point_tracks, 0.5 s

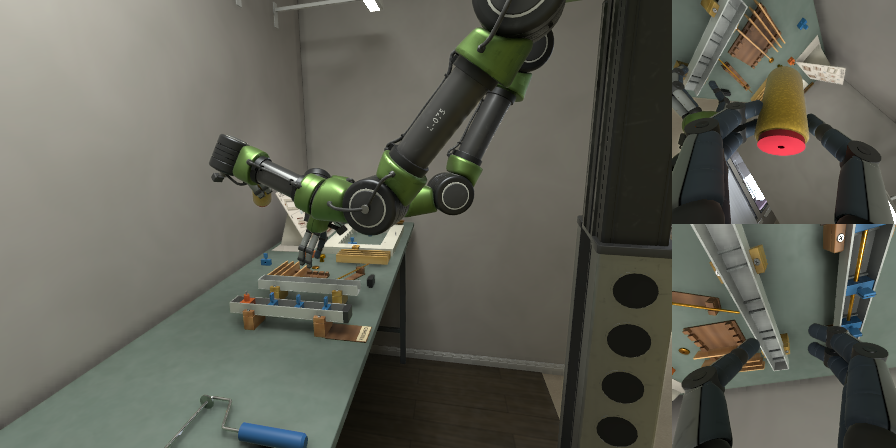R -69 97 1132, -21 92 33, -40 22 -89, 54, tips 0 -36 145, 12 35 147, -12 34 147. L -208 -113 1076, 23 39 89, -47 -76 45, 42, tips 0 30 145, 12 -29 146, -12 -30 146. Base. Camera 507, -4 -97 -23
0: (319.2, 218.2, 1.093)
1: (316.7, 253.0, 1.165)
2: (305.1, 260.7, 1.100)
3: (0.000, -0.036, 0.145)
4: (0.012, 0.035, 0.147)
5: (-0.012, 0.034, 0.147)
10: (239.3, 158.0, 0.969)
11: (254.7, 173.7, 1.090)
12: (263.4, 189.8, 1.062)
13: (0.000, 0.030, 0.145)
14: (0.012, -0.029, 0.146)
15: (-0.012, -0.030, 0.146)
base: (0.000, 0.000, 0.000)

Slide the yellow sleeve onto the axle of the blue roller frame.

0: (319.5, 218.0, 1.093)
1: (316.9, 252.9, 1.165)
2: (305.3, 260.6, 1.099)
5: (-0.012, 0.035, 0.147)
10: (239.6, 157.8, 0.968)
11: (256.0, 175.4, 1.086)
12: (262.5, 187.7, 1.064)
13: (0.000, -0.002, 0.133)
14: (0.012, -0.002, 0.137)
15: (-0.012, -0.001, 0.135)
base: (-0.038, 0.145, 0.042)
